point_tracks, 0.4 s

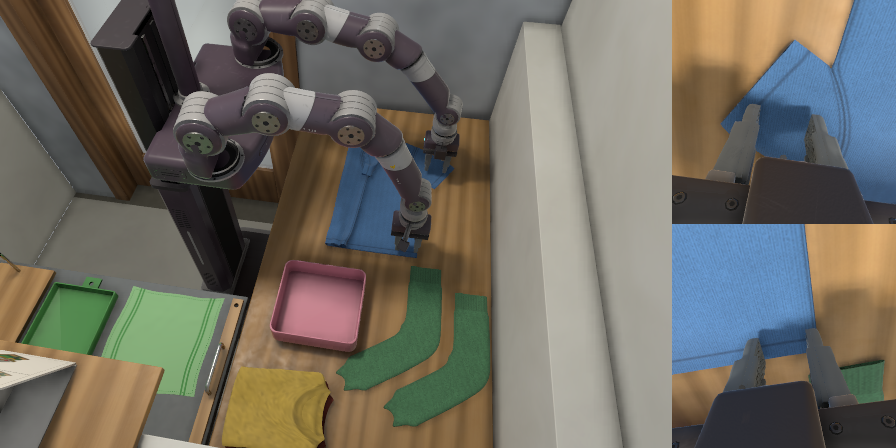R 192 57 1319, 1 56 83, 99 13 -10, 39. L 301 -175 1474, 1 56 83, -99 -13 11, 43. Base. Camera 1957, -1 -56 -83
0: (411.1, 219.0, 1.220)
1: (395.1, 242.7, 1.322)
2: (416.9, 245.6, 1.316)
10: (441.5, 136.8, 1.375)
11: (424.5, 163.8, 1.477)
12: (445.4, 166.3, 1.470)
base: (0.000, 0.000, 0.000)

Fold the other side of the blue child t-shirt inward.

0: (410.3, 222.0, 1.230)
1: (394.5, 245.3, 1.333)
2: (416.1, 248.2, 1.327)
10: (440.7, 140.0, 1.385)
11: (423.8, 166.6, 1.487)
12: (444.6, 169.1, 1.480)
